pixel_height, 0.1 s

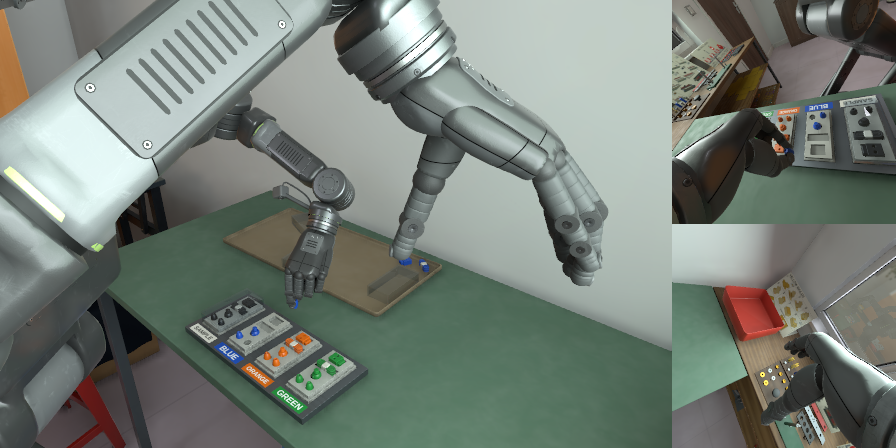R 100 189 333, 0 100 0, 99 0 -14, 96, tips 15 -12 123, 21 106 124, 4 106 125, -13 107 122, -28 104 102. L -97 579 842, -18 98 1, 29 5 96, 0, tips 15 -36 124, 16 -58 125, 7 -45 63, -10 -42 56, -21 -41 51. Base. Camera 661, -1 45 89, 100 3 0

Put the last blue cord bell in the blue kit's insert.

R484247472 L273306082503538506501t501489496i502511496m500499499r500500500l500499499 B500500500
